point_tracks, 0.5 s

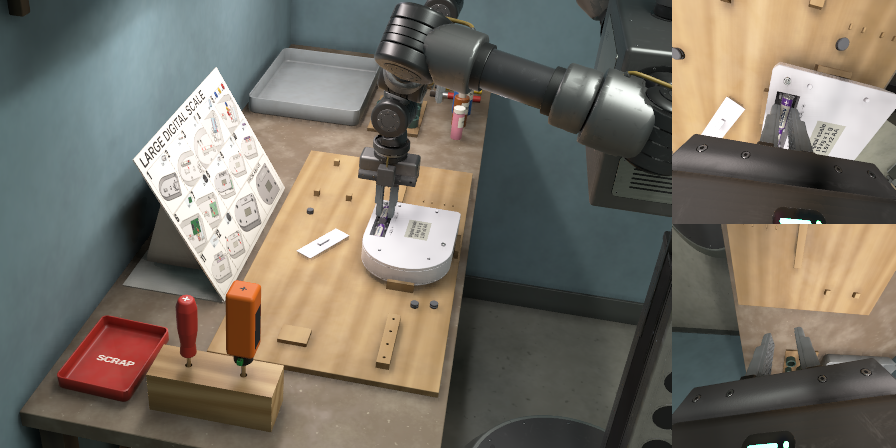R 201 -274 1836, -6 76 64, -99 2 -12, 30. L 97 -28 1679, -5 84 54, 97 17 -17, 13. Base. Camera 936, 5 -84 -53
0: (436.2, 45.5, 1.759)
1: (439.9, 95.5, 1.839)
2: (417.1, 95.6, 1.833)
10: (389.6, 154.7, 1.615)
11: (392.6, 210.1, 1.676)
12: (376.3, 207.4, 1.682)
base: (0.000, 0.000, 0.000)

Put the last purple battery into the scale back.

0: (436.2, 45.6, 1.759)
1: (439.8, 95.5, 1.839)
2: (417.1, 95.6, 1.833)
10: (389.6, 154.7, 1.615)
11: (396.5, 210.6, 1.675)
12: (372.6, 206.7, 1.683)
